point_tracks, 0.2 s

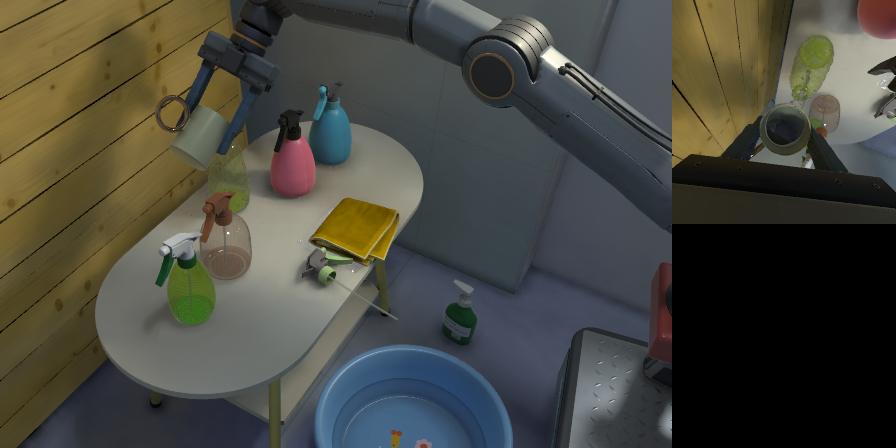R -229 -152 1255, -47 86 18, 86 49 -11, 72. Camera 1337, 5 -73 -68
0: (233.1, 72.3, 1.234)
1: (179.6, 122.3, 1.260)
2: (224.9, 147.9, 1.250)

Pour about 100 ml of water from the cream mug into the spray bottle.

0: (234.0, 71.7, 1.236)
1: (182.2, 122.6, 1.259)
2: (222.5, 145.7, 1.250)
